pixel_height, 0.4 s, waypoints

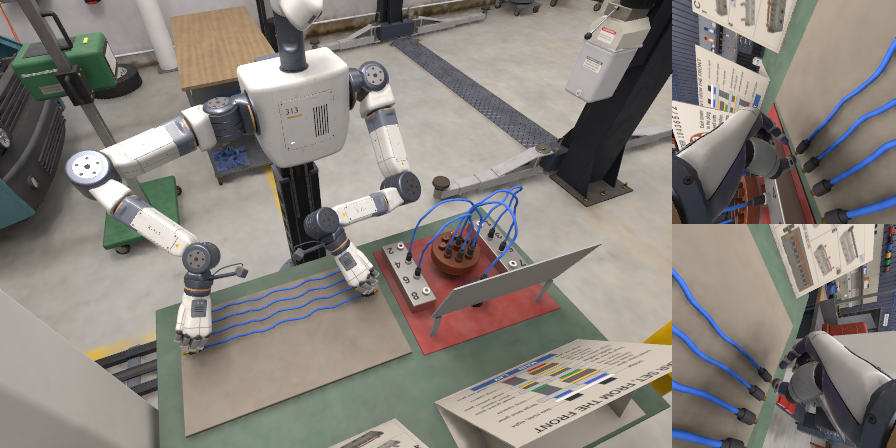R -388 839 399, -47 87 -17, 33 0 -94, 8, tips 16 30 124, 15 64 126, 6 44 74, -10 40 66, -21 39 60. L 51 840 557, 48 86 17, -33 0 94, 9, tips 15 -30 125, 15 -64 126, 6 -44 74, -10 -41 66, -21 -39 60. Base. Camera 902, -3 73 68, 100 4 0

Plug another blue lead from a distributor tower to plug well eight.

R192341063500500500499t500500500i499501500m500500499r500500500l500500500 L366284063499500501501t500501499i500500500m500500499r500500499l500500500 B500500500
